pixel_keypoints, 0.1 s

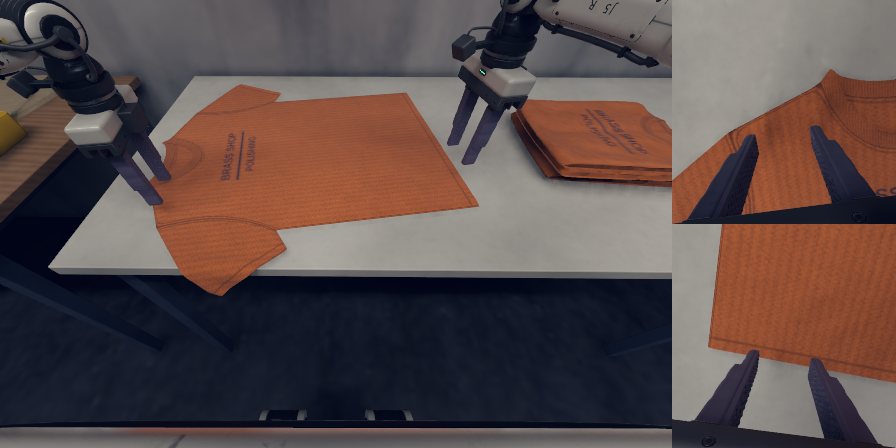R 263 -158 556, 0 62 78, -19 -77 61, 55. L -349 -74 521, 0 62 78, -15 -77 61, 58. Base. Head 0 52. Camera 410, 0 -62 -78

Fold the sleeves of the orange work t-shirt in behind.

R646313531630412528614380526 L288368516 B500500500 E500500
